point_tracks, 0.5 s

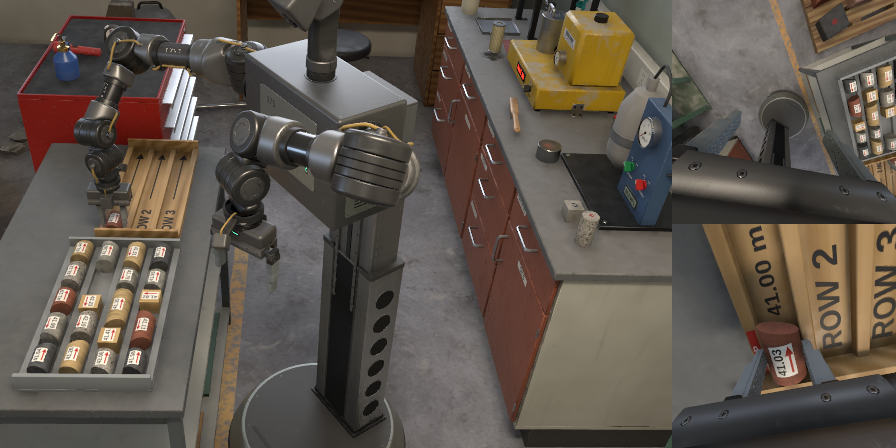R -625 -6 2037, -5 79 61, 100 3 5, 47. L -166 88 1329, -5 79 61, -83 -37 41, 110. Base. Camera 2128, 5 -79 -61
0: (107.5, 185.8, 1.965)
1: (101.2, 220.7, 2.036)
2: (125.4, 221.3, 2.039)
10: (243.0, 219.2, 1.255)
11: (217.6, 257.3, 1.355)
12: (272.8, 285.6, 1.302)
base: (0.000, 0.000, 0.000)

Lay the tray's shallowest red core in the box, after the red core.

0: (107.1, 185.8, 1.964)
1: (99.0, 220.6, 2.035)
2: (127.5, 221.2, 2.039)
10: (242.2, 219.3, 1.255)
11: (216.8, 257.3, 1.355)
12: (272.0, 285.6, 1.302)
